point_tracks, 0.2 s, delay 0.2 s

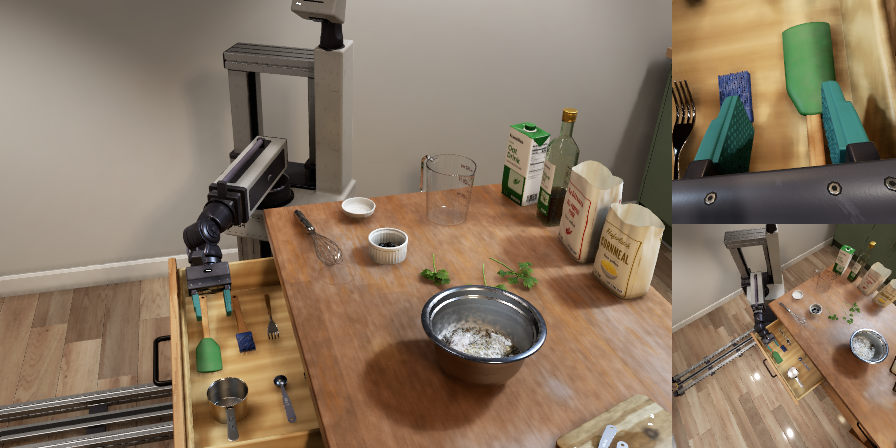R -270 193 1518, 21 91 -36, -96 13 -23, 54. Base. Camera 1009, 0 -86 -51
0: (204.7, 260.1, 1.561)
1: (229.3, 307.7, 1.526)
2: (195.7, 313.2, 1.509)
base: (0.000, 0.000, 0.000)

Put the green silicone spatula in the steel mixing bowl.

0: (205.9, 270.5, 1.577)
1: (230.4, 317.6, 1.540)
2: (197.0, 323.2, 1.523)
